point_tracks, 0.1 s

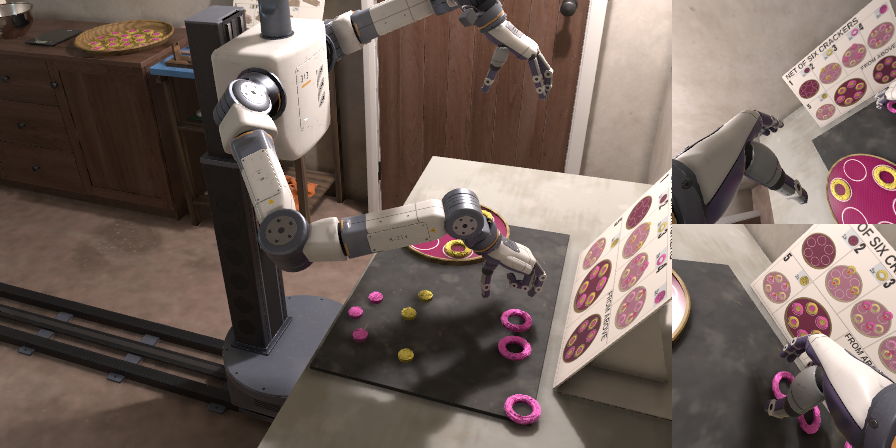R 337 128 1298, 5 84 55, 100 -8 3, 71, tips 15 4 125, 24 90 126, 6 90 126, -10 40 66, -21 39 59. L 369 -278 1377, 6 84 54, -92 -16 35, 96, tips 15 12 123, 21 -106 124, 4 -106 125, -13 -107 122, -28 -104 102. Base. Camera 894, -6 -84 -54
0: (513.0, 237.9, 1.233)
1: (484.3, 290.5, 1.297)
2: (530.4, 286.5, 1.300)
3: (0.015, 0.004, 0.125)
4: (0.024, 0.090, 0.126)
5: (0.006, 0.090, 0.126)
6: (-0.010, 0.040, 0.066)
7: (-0.021, 0.039, 0.059)
10: (518.6, 31.4, 1.312)
11: (485.1, 86.4, 1.397)
12: (542.1, 91.6, 1.357)
13: (0.015, 0.012, 0.123)
14: (0.021, -0.106, 0.124)
15: (0.004, -0.106, 0.125)
16: (-0.013, -0.107, 0.122)
17: (-0.028, -0.104, 0.102)
base: (0.000, 0.000, 0.000)

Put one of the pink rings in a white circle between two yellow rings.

0: (520.1, 250.3, 1.216)
1: (491.0, 303.1, 1.280)
2: (537.8, 299.1, 1.282)
3: (0.015, 0.003, 0.125)
10: (518.7, 31.4, 1.312)
11: (485.1, 86.4, 1.398)
12: (542.1, 91.6, 1.357)
